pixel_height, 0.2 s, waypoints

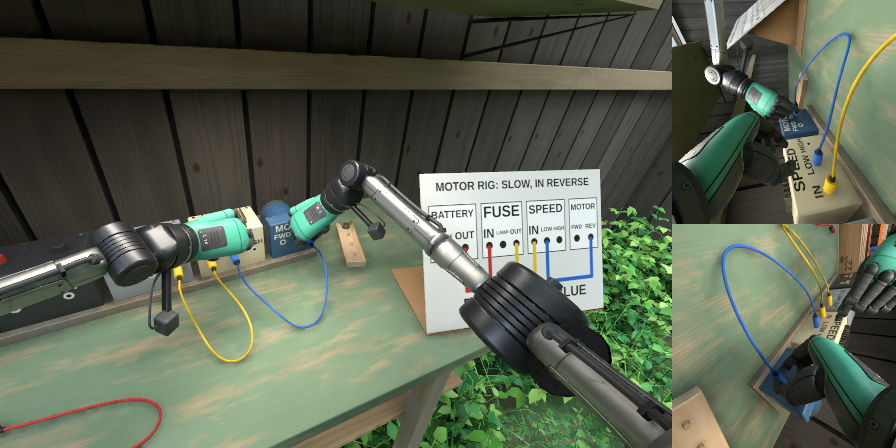R -43 395 577, -10 78 61, -84 26 -47, 2, tips 16 34 124, 17 58 124, 7 45 63, -10 43 56, -22 41 51. L -179 343 477, -17 56 81, -94 14 -30, 11, tips 15 -29 124, 15 -66 126, 6 -44 74, -10 -41 66, -22 -39 60. Base. Head -18 21. Camera 464, 3 52 86, 100 -6 0

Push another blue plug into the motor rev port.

R306236070501500500498t502530487i505471485m500500500r500499500l500500501 L233243119500500500499t500500500i500500500m500501500r500500500l500500500 B500500500
